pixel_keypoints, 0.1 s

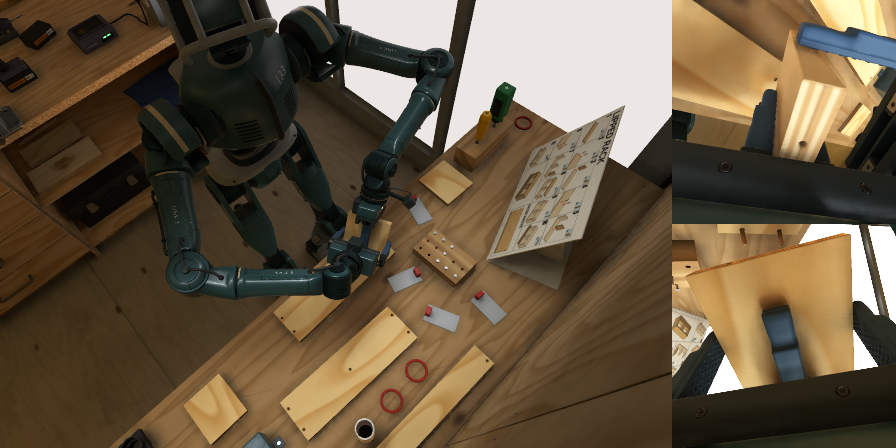R 72 39 1103, 34 -39 85, -93 -29 24, 110. L 74 47 1115, -14 88 46, -34 40 -85, 15. Base. Camera 1147, -8 -48 -87

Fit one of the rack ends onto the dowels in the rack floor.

R513555499554534498503510500 L536463500527529506529524495 B500500500
